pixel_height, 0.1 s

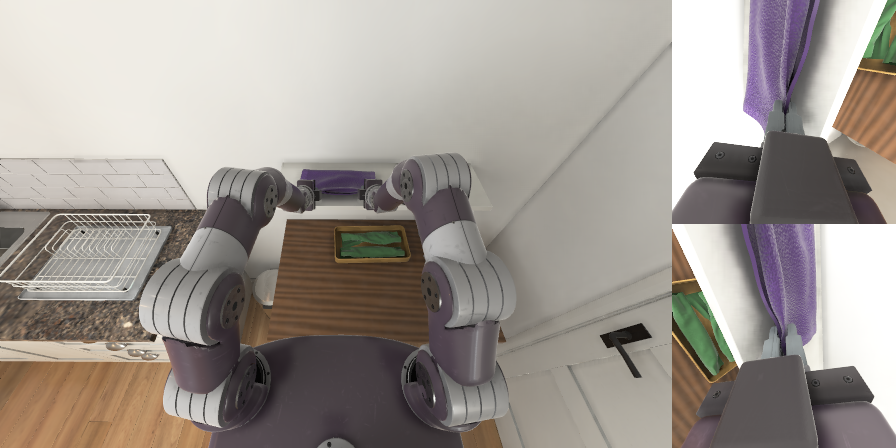R 106 620 633, -12 60 79, -1 -79 61, 11. L -80 622 629, 14 62 77, -1 78 -62, 7. Base. Head 0 52. Camera 1016, 0 79 61, 100 0 0

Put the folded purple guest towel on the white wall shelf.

R365190395500500500515 L313193392500500500526 B500500500
